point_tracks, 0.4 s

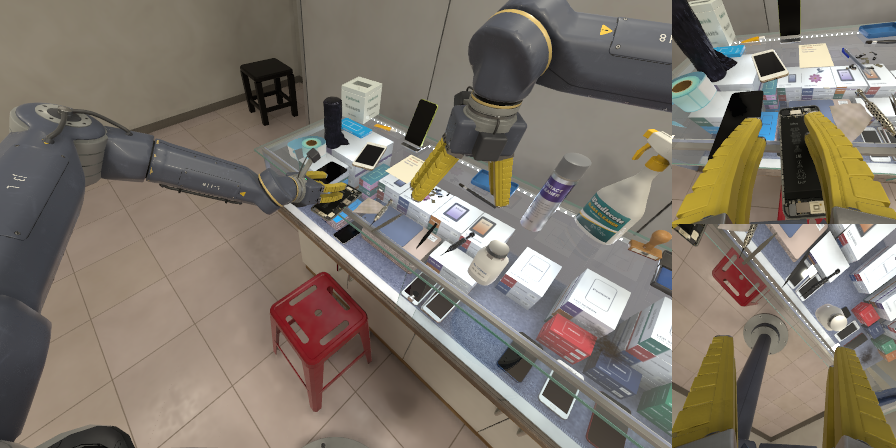R 211 -47 512, 0 68 73, 100 7 -7, 110. L -12 -114 845, 58 -17 80, 75 48 -45, 52. Camera 1485, 0 -68 -73
0: (479.6, 134.9, 0.424)
1: (417.3, 194.0, 0.516)
2: (492.8, 198.9, 0.507)
10: (303.3, 186.9, 0.750)
11: (340.3, 189.3, 0.829)
12: (321.7, 178.9, 0.861)

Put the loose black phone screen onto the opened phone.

0: (479.5, 134.9, 0.424)
1: (417.2, 194.0, 0.516)
2: (492.7, 198.9, 0.507)
10: (294.5, 170.3, 0.799)
11: (330.5, 174.4, 0.877)
12: (313.8, 165.0, 0.910)
